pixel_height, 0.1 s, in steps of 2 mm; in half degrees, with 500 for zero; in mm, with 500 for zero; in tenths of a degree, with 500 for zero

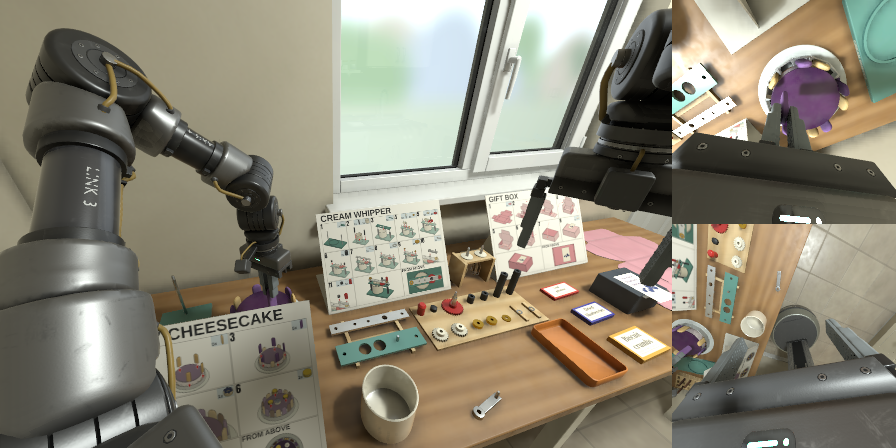R 306 190 275, 0 100 0, 77 0 -64, 110. L -160 448 493, 0 100 0, -89 0 46, 11. Base. Camera 1357, 0 47 88, 100 0 0

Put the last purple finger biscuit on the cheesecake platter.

R580252584 L283291449500496499499 B500500500
